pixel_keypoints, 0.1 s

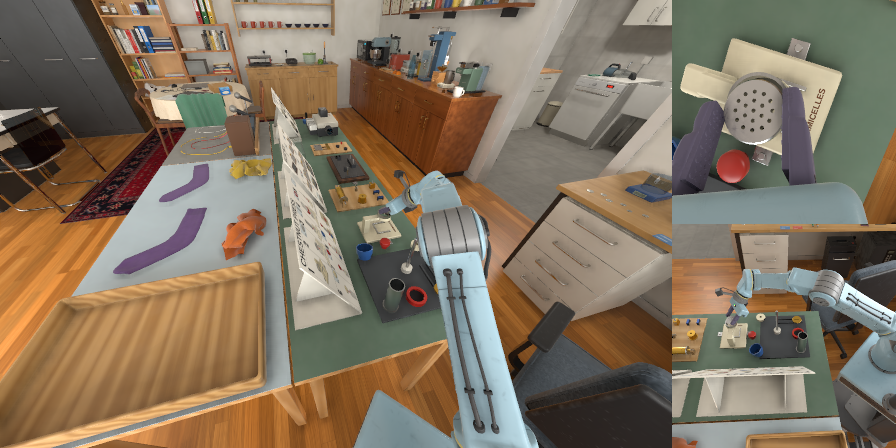R 205 -69 839, -47 20 86, 74 -44 51, 45. Base. Camera 1425, 0 -74 -67

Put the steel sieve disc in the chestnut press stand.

R577458508548477510556469503 B500500500
